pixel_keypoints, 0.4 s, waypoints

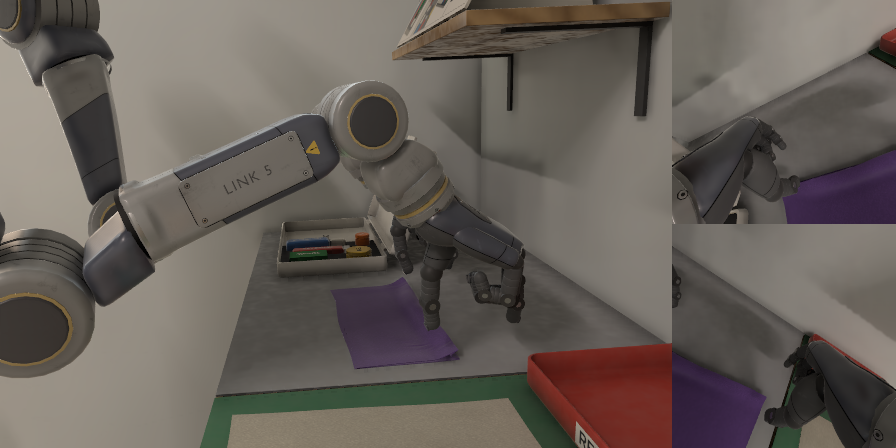R 141 92 569, 4 94 35, 100 -7 7, 47, tips 15 5 125, 15 90 126, 6 44 74, -10 40 66, -21 39 60. L 131 54 787, 8 99 9, -97 10 -22, 28, tips 15 -17 124, 15 -76 125, 6 -43 74, -10 -40 66, -22 -39 59. Base. Camera 274, -5 -97 -22

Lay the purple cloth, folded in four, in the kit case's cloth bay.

R615445324560654320664642324t500483499i500516498m500500500r500500500l500500500 L572433471566567462595556483t500500500i500500500m500500499r500500500l500499500 B500500500
